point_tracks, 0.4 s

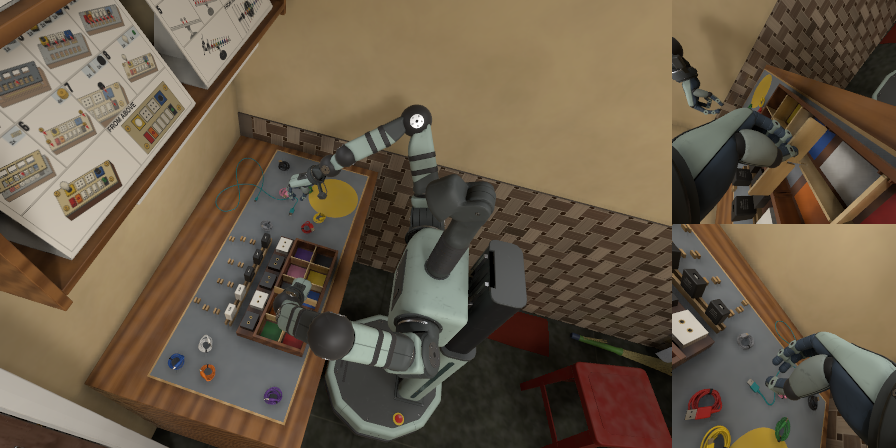R -134 -93 1362, -12 58 81, -97 -24 3, 15, tips 13 25 104, 20 53 105, 5 53 105, -8 34 55. L -106 229 1223, -13 50 86, -36 78 -51, 0, tips 12 -35 104, 18 -45 105, 5 -44 105, -8 -36 47. Base. Camera 1224, 10 -58 -81
0: (298.1, 172.6, 1.266)
1: (301.6, 197.4, 1.362)
2: (291.8, 195.0, 1.363)
3: (0.013, 0.025, 0.104)
4: (0.020, 0.053, 0.105)
5: (0.005, 0.053, 0.105)
6: (-0.008, 0.034, 0.055)
10: (303.6, 282.1, 1.120)
11: (299.9, 299.1, 1.218)
12: (302.5, 293.5, 1.228)
13: (0.012, -0.035, 0.104)
14: (0.018, -0.045, 0.105)
15: (0.005, -0.044, 0.105)
16: (-0.008, -0.036, 0.047)
base: (0.000, 0.000, 0.000)

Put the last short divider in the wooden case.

0: (298.1, 172.6, 1.265)
1: (301.7, 197.4, 1.362)
2: (291.7, 195.0, 1.363)
3: (0.012, 0.025, 0.105)
4: (0.020, 0.054, 0.105)
10: (304.2, 282.9, 1.124)
11: (300.4, 299.8, 1.222)
12: (303.0, 294.2, 1.232)
13: (0.017, -0.066, 0.086)
14: (0.016, -0.030, 0.097)
15: (0.004, -0.028, 0.095)
